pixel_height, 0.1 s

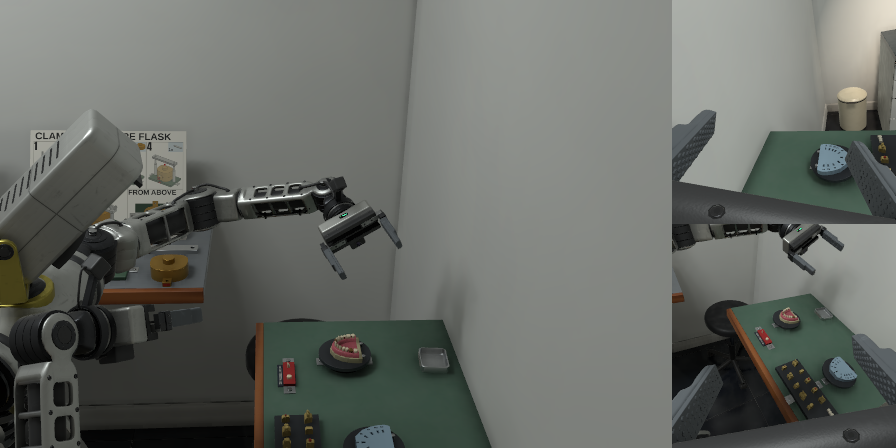R -227 609 898, 47 39 79, 86 -38 -33, 110. L 89 681 1239, 38 19 -90, -86 44 -27, 110. Camera 975, 2 44 90, 100 -4 0

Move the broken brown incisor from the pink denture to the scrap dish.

R160319366 L359283228525510518500
